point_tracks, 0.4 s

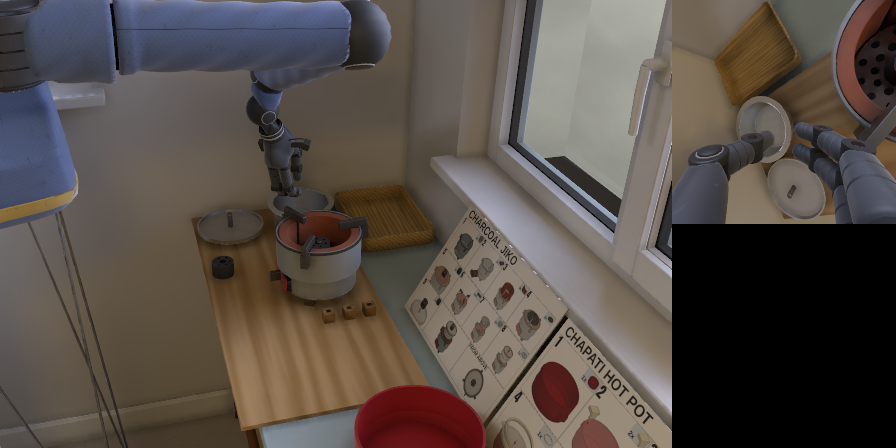R -108 -109 1940, 23 59 77, -26 80 -54, 24, tips 0 -24 177, 15 23 178, -15 22 178. Camera 1847, 1 -87 -50
0: (279.7, 149.7, 1.847)
1: (295.4, 174.2, 1.952)
2: (290.5, 187.4, 1.928)
3: (0.000, -0.024, 0.177)
4: (0.015, 0.023, 0.178)
5: (-0.015, 0.022, 0.178)

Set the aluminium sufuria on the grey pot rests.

0: (266.5, 169.0, 1.911)
1: (282.6, 190.8, 2.017)
2: (275.5, 203.5, 1.997)
3: (0.000, -0.023, 0.176)
5: (-0.015, 0.021, 0.178)
